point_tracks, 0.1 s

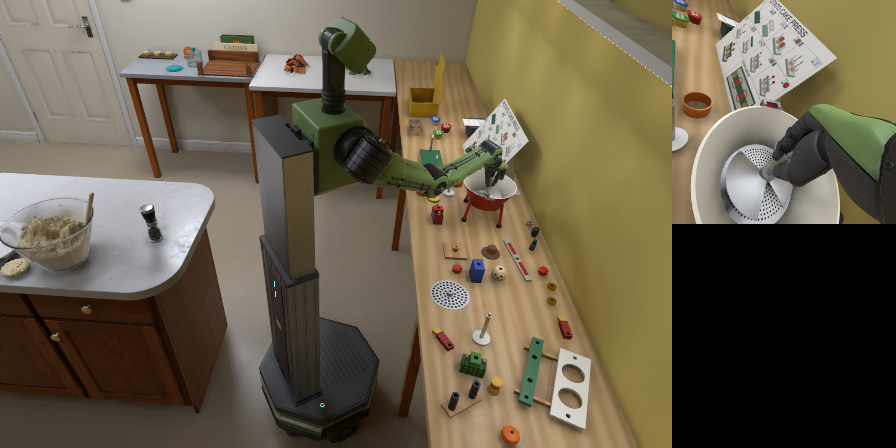R 607 -160 1743, -1 75 66, 75 -43 50, 4, tips 15 37 124, 24 55 126, 6 56 125, -10 43 55. Base. Camera 1116, 2 -78 -63
0: (496.5, 156.4, 1.664)
1: (487.2, 183.5, 1.737)
2: (490.7, 181.1, 1.749)
3: (0.015, 0.037, 0.124)
4: (0.024, 0.055, 0.126)
5: (0.006, 0.056, 0.125)
6: (-0.010, 0.043, 0.055)
base: (0.000, 0.000, 0.000)

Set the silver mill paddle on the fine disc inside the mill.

0: (496.4, 156.5, 1.665)
1: (483.3, 186.2, 1.725)
2: (494.3, 178.8, 1.763)
3: (0.015, 0.008, 0.127)
4: (0.023, 0.094, 0.128)
5: (0.006, 0.088, 0.128)
6: (-0.011, 0.045, 0.100)
